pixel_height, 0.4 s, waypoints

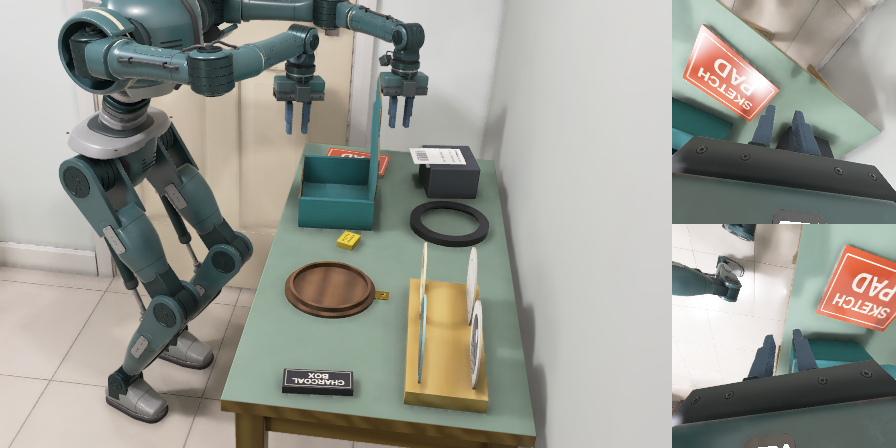R -51 751 1690, -2 100 -8, 96 5 27, 26. L 196 758 1772, -1 100 -9, 96 4 27, 25. Base. Camera 858, 3 51 86, 100 -5 0

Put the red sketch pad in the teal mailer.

R309132067494554496500 L403144068494554496500 B500500500
